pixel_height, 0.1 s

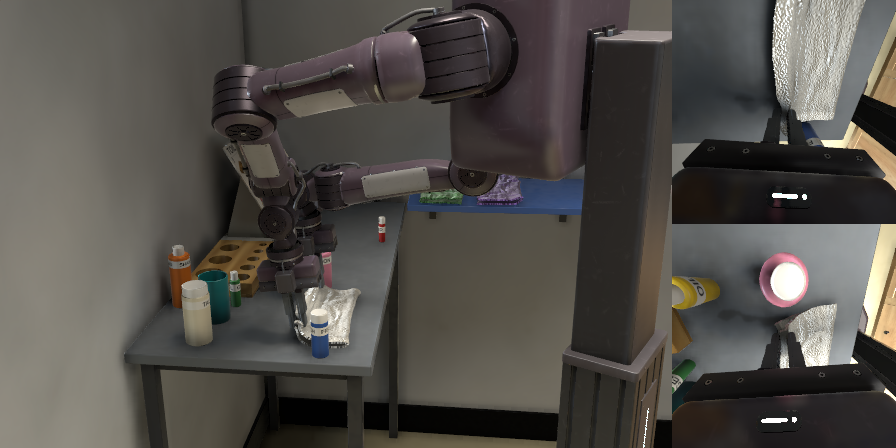R -57 644 1515, 13 99 -2, 98 -13 -15, 10. L -87 643 1329, 13 99 -2, 98 -13 -15, 9. Base. Camera 688, -1 32 95, 100 2 0

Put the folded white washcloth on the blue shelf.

R317273064500500501495 L299310064500500501496 B500500500
